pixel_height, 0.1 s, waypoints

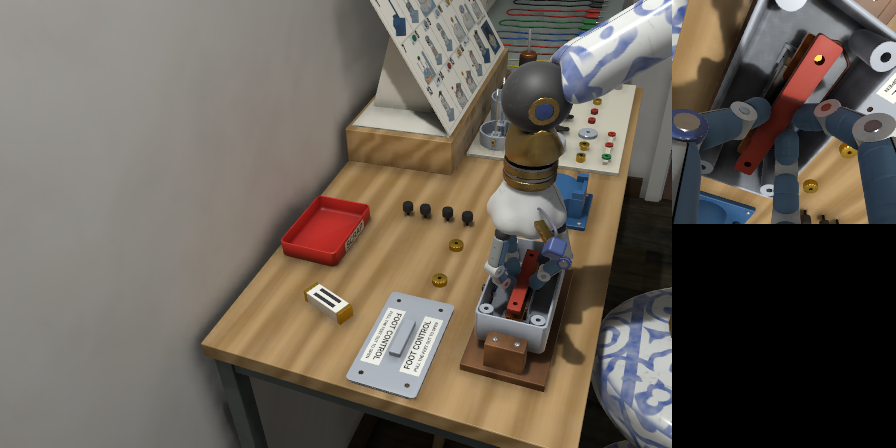R 182 561 626, 0 100 0, -91 0 42, 16, tips 0 -19 146, 11 9 144, -11 9 144. Base. Camera 638, -6 59 81, 100 10 0

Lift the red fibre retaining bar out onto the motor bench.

R519272083500500500486t500506498i498497499m502497498 B500500500
